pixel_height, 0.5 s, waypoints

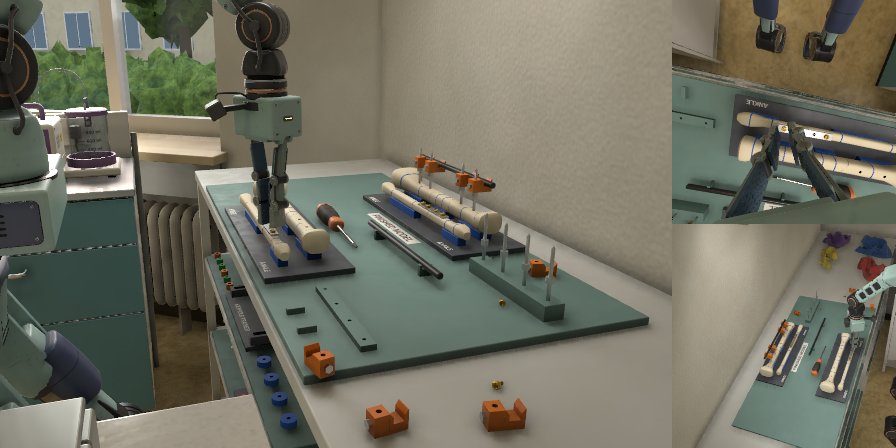R -103 266 927, 1 100 0, -71 0 70, 16. Base. Camera 357, 0 29 96, 100 0 0

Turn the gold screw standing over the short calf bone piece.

R270217083500415500500 B500500500
